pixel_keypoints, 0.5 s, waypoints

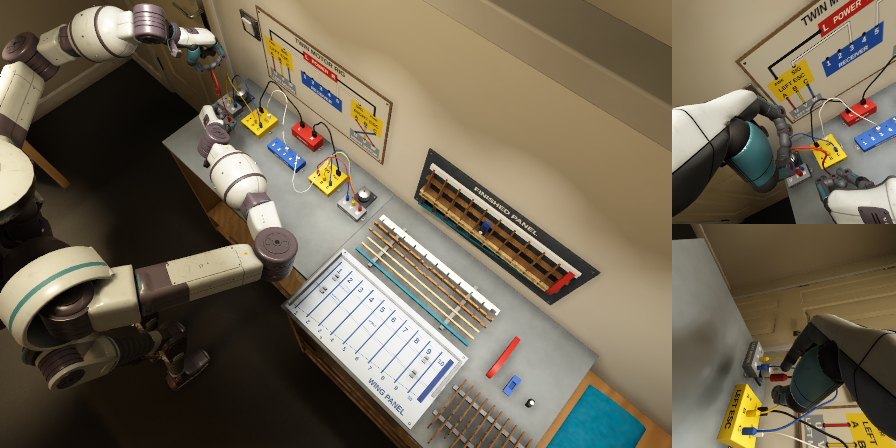R -387 -382 1629, 40 -28 87, -70 -71 9, 14, tips 22 34 153, 23 82 155, 8 55 92. L -404 -501 1451, 1 44 90, -70 64 -31, 0, tips 29 -50 134, 35 -65 135, 9 -56 79. Base. Camera 1421, -1 -43 -90

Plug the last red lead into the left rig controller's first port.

R371345500394343500390336500t499503500i500496500m500500500 L363220500370269499377262501t497486491i494511493m500500500 B500500500
